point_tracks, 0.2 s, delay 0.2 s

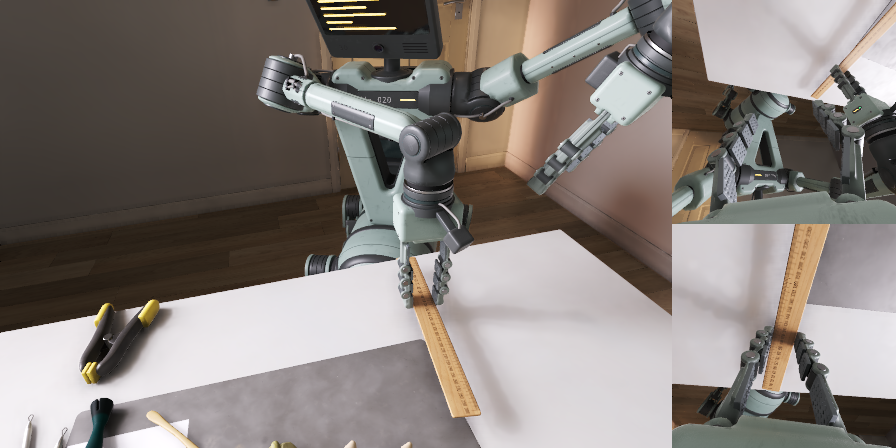R 132 104 635, 7 85 52, -99 11 -4, 33. L 304 -73 578, -26 59 76, -73 39 -55, 82. Camera 476, -7 -85 -52
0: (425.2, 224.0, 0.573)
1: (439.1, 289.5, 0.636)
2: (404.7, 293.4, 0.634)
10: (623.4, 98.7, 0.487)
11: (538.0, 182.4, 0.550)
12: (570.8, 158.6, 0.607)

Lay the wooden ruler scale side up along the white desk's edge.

0: (425.9, 210.2, 0.562)
1: (435.6, 278.7, 0.625)
2: (409.4, 281.7, 0.623)
10: (623.4, 98.7, 0.487)
11: (538.1, 182.4, 0.550)
12: (570.9, 158.5, 0.607)
